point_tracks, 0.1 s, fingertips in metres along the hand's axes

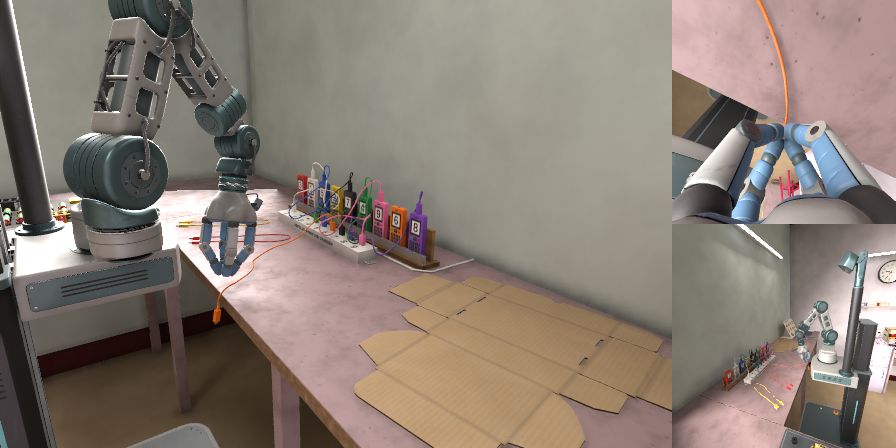R -232 90 926, -11 99 6, 38 10 -92, 5, tips 0 -11 159, 11 0 160, 0 12 159, -12 0 159. Base. Camera 416, 1 -95 -30
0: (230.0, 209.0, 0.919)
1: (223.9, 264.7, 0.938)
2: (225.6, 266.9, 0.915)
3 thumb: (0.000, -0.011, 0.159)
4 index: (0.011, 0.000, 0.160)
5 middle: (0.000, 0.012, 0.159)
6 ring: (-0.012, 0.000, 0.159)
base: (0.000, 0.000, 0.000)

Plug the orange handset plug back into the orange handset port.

0: (229.4, 209.9, 0.922)
1: (226.5, 265.0, 0.946)
2: (229.3, 267.1, 0.929)
3 thumb: (0.000, -0.005, 0.157)
4 index: (0.004, 0.000, 0.157)
5 middle: (0.000, 0.005, 0.157)
6 ring: (-0.005, 0.000, 0.157)
